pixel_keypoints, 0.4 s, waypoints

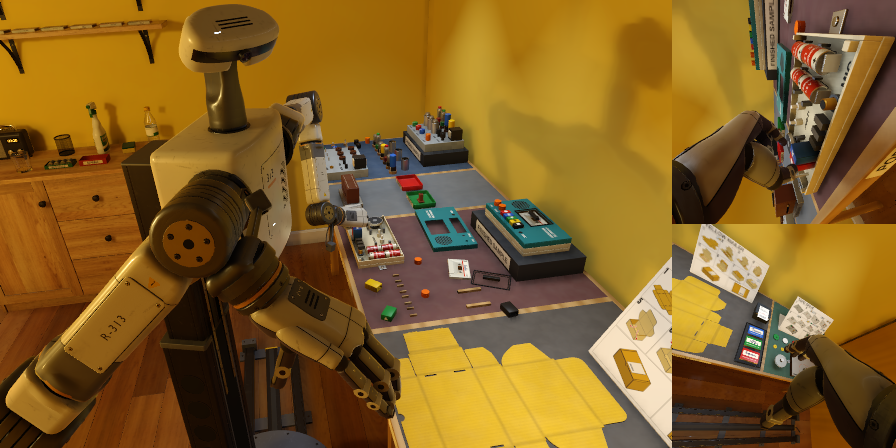R -4 169 524, 5 88 48, 99 3 -16, 96, tips 15 -12 123, 21 106 124, 4 106 125, -13 107 122, -28 104 102. L 74 6 1690, 8 18 98, -99 12 6, 20, tips 15 -23 124, 15 -71 125, 7 -44 65, -10 -42 57, -22 -42 52. Base. Camera 891, -5 -88 -48

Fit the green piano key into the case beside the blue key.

R489599500 L520491465516502468530500466t500504500i500496500m499500509r500501506l501502507 B500500500
